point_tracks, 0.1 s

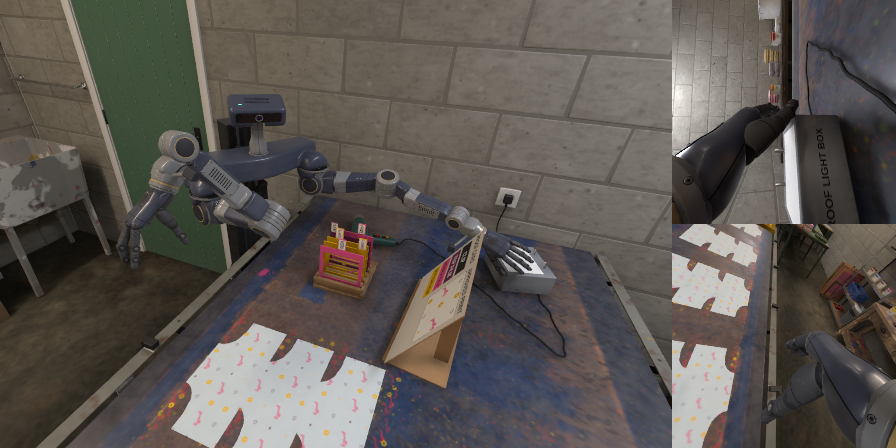R -393 60 739, 9 89 45, -68 38 -62, 96, tips 15 -12 123, 21 106 124, 4 106 125, -13 107 122, -28 104 102. L 615 133 1185, 71 52 47, -36 -30 88, 20, tips 69 -88 86, 30 -119 116, 5 -127 123, -19 -119 117, -43 -101 101. Base. Camera 790, 5 -86 -51
0: (140.1, 200.7, 0.685)
1: (184.2, 239.2, 0.775)
2: (131.5, 261.9, 0.703)
3: (0.015, -0.012, 0.123)
4: (0.021, 0.106, 0.124)
5: (0.004, 0.106, 0.125)
6: (-0.013, 0.107, 0.122)
7: (-0.028, 0.104, 0.102)
10: (490.1, 243.5, 1.129)
11: (502.2, 257.9, 1.203)
12: (511.3, 262.4, 1.167)
13: (0.069, -0.088, 0.086)
14: (0.030, -0.119, 0.116)
15: (0.005, -0.127, 0.123)
16: (-0.019, -0.119, 0.117)
17: (-0.043, -0.101, 0.101)
base: (0.000, 0.000, 0.000)

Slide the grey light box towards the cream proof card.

0: (140.1, 200.9, 0.685)
1: (184.2, 239.4, 0.775)
2: (131.5, 262.0, 0.703)
10: (490.6, 251.9, 1.127)
11: (502.5, 263.8, 1.204)
12: (511.9, 268.6, 1.170)
15: (0.006, -0.126, 0.123)
17: (-0.044, -0.101, 0.101)
base: (0.000, 0.000, -0.001)
